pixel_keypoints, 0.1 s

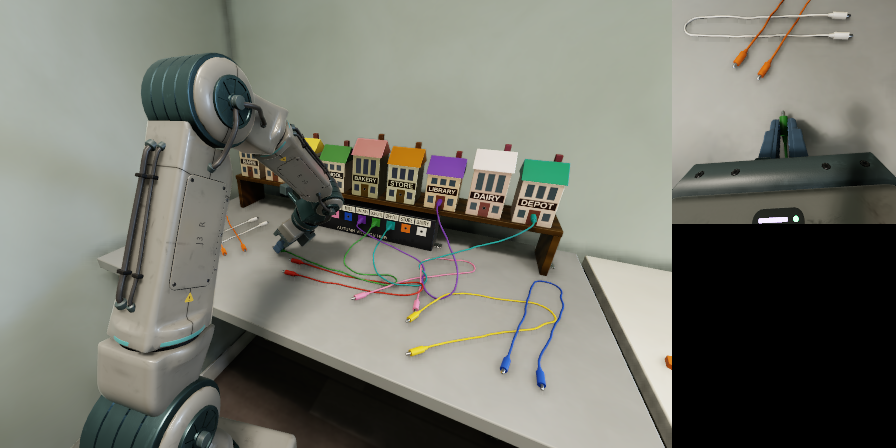R -149 61 805, -56 55 62, 50 -37 78, 10. Base. Camera 430, 1 -90 -43

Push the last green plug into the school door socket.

R464482475441521492446517481 B500500500
